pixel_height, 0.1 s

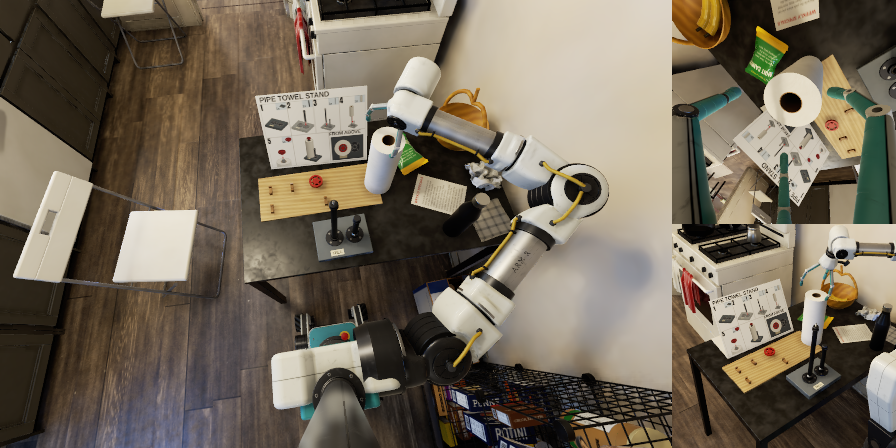R 170 736 611, -1 94 34, -85 17 -50, 143, tips 0 -78 200, 68 39 200, -67 39 200. Camera 1075, 0 93 37, 100 0 0

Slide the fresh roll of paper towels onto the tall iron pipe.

R388136311t500500500i500500500m500500500
